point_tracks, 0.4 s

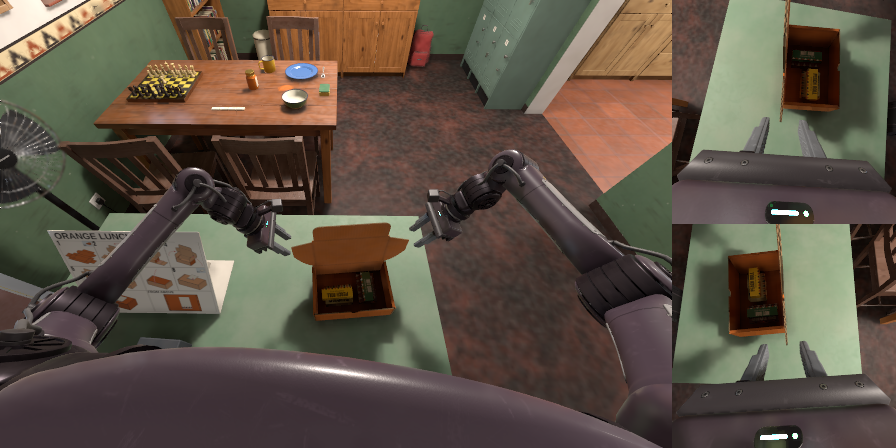R 234 34 730, -49 52 70, -7 -82 57, 44. L -142 57 713, 48 47 75, 7 83 -56, 41. Base. Camera 851, 0 -56 -83
0: (449.2, 211.9, 0.647)
1: (418.5, 244.4, 0.712)
2: (412.9, 225.6, 0.748)
10: (254.5, 223.6, 0.623)
11: (284.3, 252.9, 0.696)
12: (285.3, 234.1, 0.730)
base: (0.000, 0.000, 0.000)

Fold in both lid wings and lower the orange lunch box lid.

0: (436.2, 220.4, 0.678)
1: (406.3, 244.5, 0.756)
2: (404.8, 238.8, 0.767)
10: (275.8, 228.4, 0.648)
11: (294.7, 251.9, 0.739)
12: (294.9, 245.8, 0.750)
